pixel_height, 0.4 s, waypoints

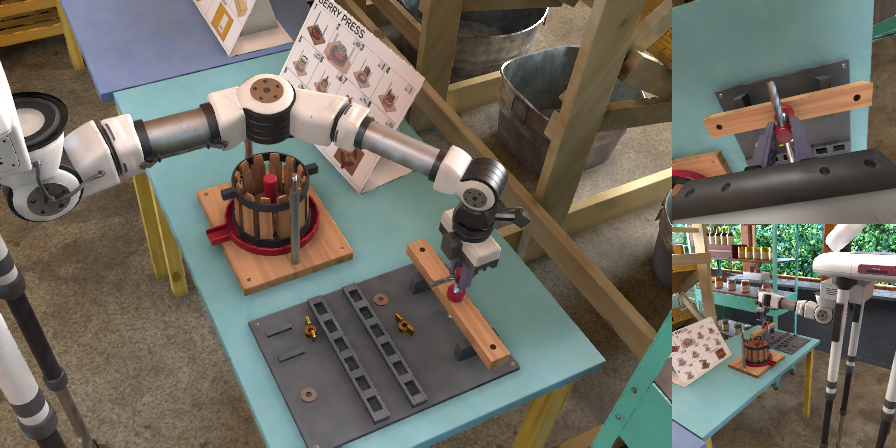R 247 1012 836, 0 100 1, 43 1 -90, 20. Base. Camera 1135, 2 73 69, 100 -3 0

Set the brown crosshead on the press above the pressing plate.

R460255171500500500480
